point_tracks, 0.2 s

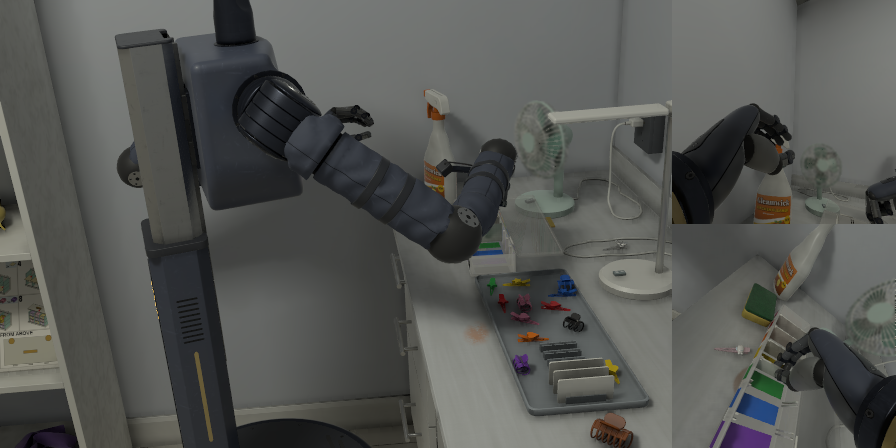R 314 2 1729, 6 90 43, 6 -44 90, 0, tips 15 40 124, 24 53 125, 6 54 125, -10 43 56, -22 42 51. L 69 -218 1820, 98 12 -13, -13 99 -9, 15, tips 15 -32 124, 21 -62 125, 4 -62 125, -13 -62 121, -28 -64 109. Base. Camera 753, -8 -92 -39
0: (482.4, 171.9, 1.677)
1: (481.9, 225.8, 1.720)
2: (480.9, 221.7, 1.738)
3: (0.015, 0.040, 0.124)
4: (0.024, 0.053, 0.125)
5: (0.006, 0.054, 0.125)
6: (-0.010, 0.043, 0.056)
7: (-0.022, 0.042, 0.051)
10: (313.3, 121.3, 1.835)
11: (364.5, 134.1, 1.818)
12: (366.4, 119.1, 1.821)
13: (0.015, -0.032, 0.124)
14: (0.021, -0.062, 0.125)
15: (0.004, -0.062, 0.125)
16: (-0.013, -0.062, 0.121)
17: (-0.028, -0.064, 0.109)
base: (0.000, 0.000, 0.000)

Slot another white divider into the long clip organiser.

0: (482.5, 171.4, 1.676)
1: (481.9, 225.4, 1.719)
2: (480.9, 221.3, 1.737)
3: (0.015, 0.041, 0.124)
4: (0.024, 0.054, 0.125)
5: (0.006, 0.054, 0.126)
7: (-0.021, 0.041, 0.051)
10: (313.5, 121.3, 1.835)
11: (364.7, 134.1, 1.818)
12: (366.6, 119.1, 1.821)
